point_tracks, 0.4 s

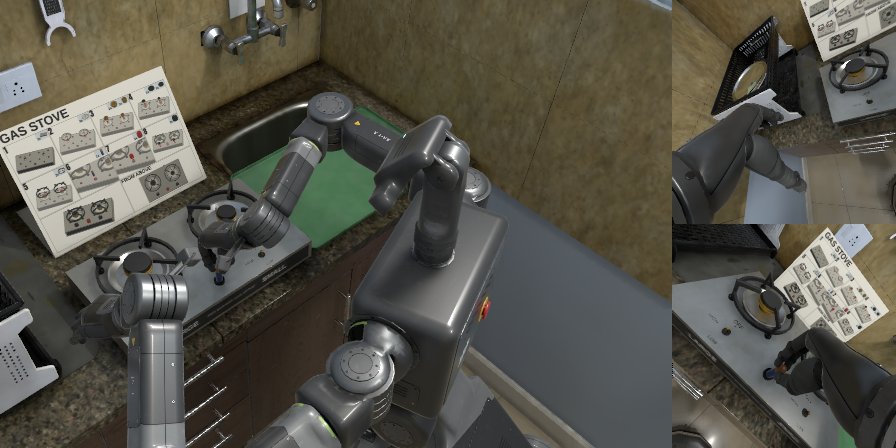R -243 88 1406, -9 65 76, -85 -45 28, 5, tips 15 37 124, 23 55 125, 6 58 125, -10 43 56, -22 42 51. L -336 186 1077, -6 69 73, 89 36 -27, 96, tips 15 12 123, 21 -106 124, 4 -106 125, -13 -107 122, -28 -104 102. Base. Camera 2039, 6 -69 -72
0: (214.8, 228.2, 1.315)
1: (222.1, 268.2, 1.402)
2: (212.5, 262.6, 1.409)
3: (0.015, 0.037, 0.124)
4: (0.023, 0.055, 0.125)
5: (0.006, 0.058, 0.125)
6: (-0.010, 0.043, 0.056)
7: (-0.022, 0.042, 0.051)
10: (108.7, 294.3, 0.990)
11: (152.7, 355.7, 1.062)
12: (93.5, 325.8, 1.093)
13: (0.015, 0.012, 0.123)
14: (0.021, -0.106, 0.124)
15: (0.004, -0.106, 0.125)
16: (-0.013, -0.107, 0.122)
17: (-0.028, -0.104, 0.102)
base: (0.000, 0.000, 0.000)

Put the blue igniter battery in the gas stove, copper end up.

0: (214.9, 231.8, 1.322)
1: (221.3, 270.8, 1.411)
2: (213.6, 266.3, 1.416)
3: (0.015, 0.050, 0.119)
4: (0.022, 0.048, 0.122)
5: (0.005, 0.050, 0.122)
10: (108.6, 294.4, 0.990)
11: (152.6, 355.8, 1.062)
12: (93.4, 325.9, 1.093)
